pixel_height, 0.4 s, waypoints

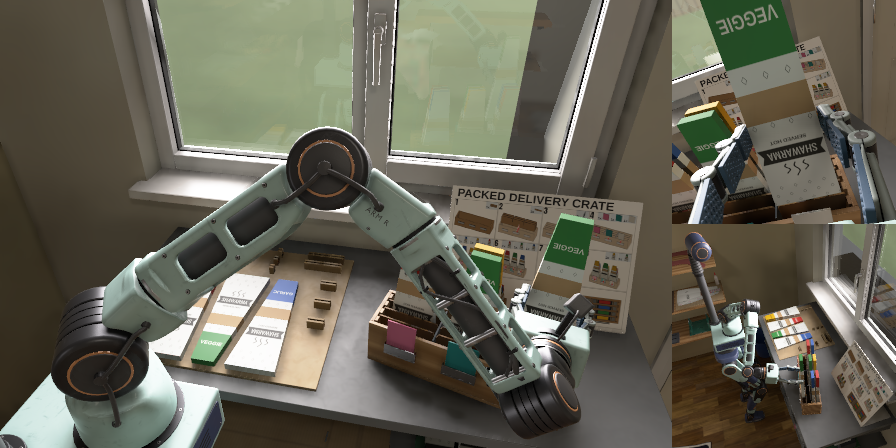R 345 550 603, 43 26 87, 90 0 -44, 75. Base. Camera 846, 0 55 84, 100 1 0

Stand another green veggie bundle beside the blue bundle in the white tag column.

R548307259500501500497 B500500500
